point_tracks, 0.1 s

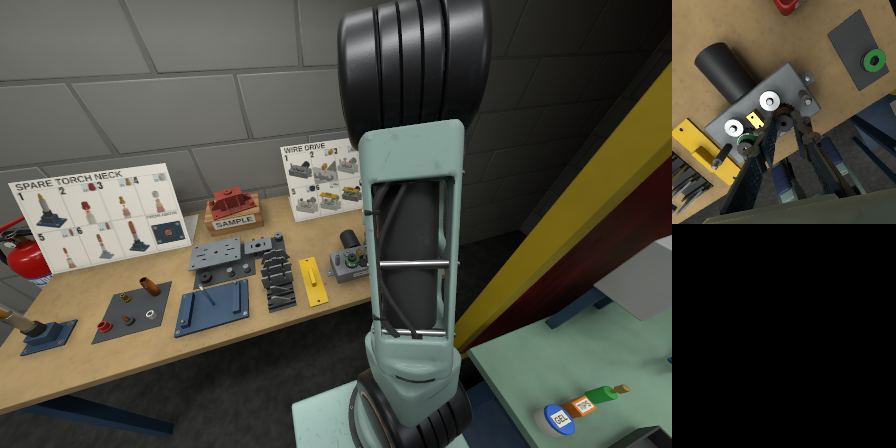R 119 76 702, 0 74 68, 100 5 -5, 24. Base. Camera 1478, 0 -74 -67
0: (378.1, 218.7, 0.621)
1: (365.8, 247.0, 0.703)
2: (380.0, 247.7, 0.701)
base: (0.000, 0.000, 0.000)

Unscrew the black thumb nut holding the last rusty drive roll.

0: (378.6, 218.5, 0.620)
1: (370.4, 248.0, 0.698)
2: (376.1, 246.2, 0.704)
